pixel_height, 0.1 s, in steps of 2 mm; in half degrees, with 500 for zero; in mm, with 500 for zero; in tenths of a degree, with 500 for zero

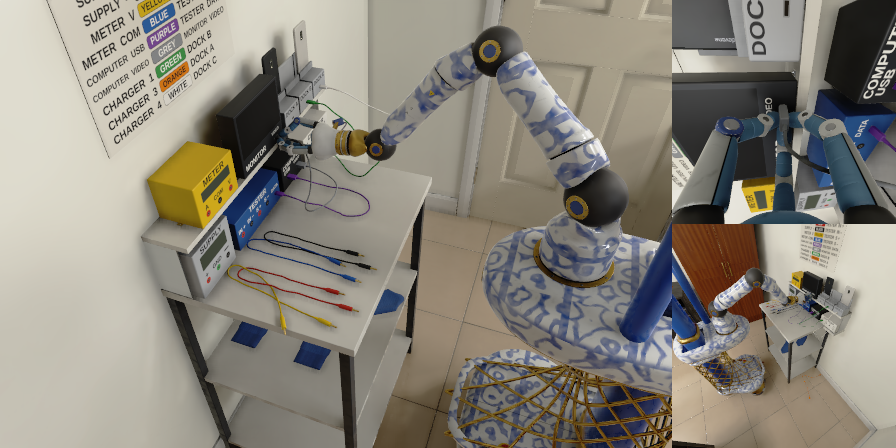R -163 745 1137, -94 12 33, -6 87 -49, 5, tips 0 -12 144, 9 6 145, -8 5 144. Base. Camera 1749, -3 67 74, 100 4 0

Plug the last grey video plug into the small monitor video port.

R278138502500500500516t501525482i472476473m522488484 B500500500
